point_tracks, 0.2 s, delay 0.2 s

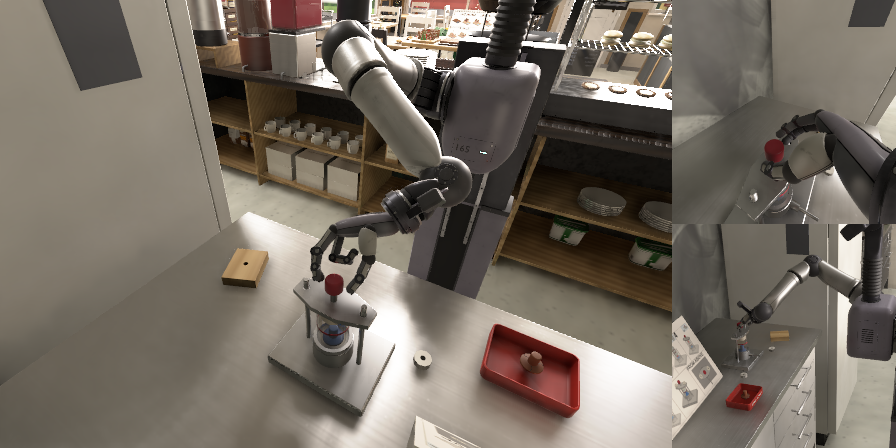R -1 76 459, -34 93 -12, -90 -29 32, 36, tips 13 15 104, 20 63 105, 5 63 105, -8 34 55. Base. Camera 510, 2 -80 -59
0: (363.4, 197.5, 0.474)
1: (353.3, 285.4, 0.450)
2: (316.5, 271.6, 0.468)
3: (0.013, 0.015, 0.104)
4: (0.020, 0.063, 0.105)
5: (0.005, 0.063, 0.105)
6: (-0.008, 0.034, 0.055)
base: (0.000, 0.000, 0.000)

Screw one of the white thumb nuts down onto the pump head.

0: (373.8, 176.5, 0.486)
1: (369.7, 261.8, 0.466)
2: (332.2, 250.8, 0.479)
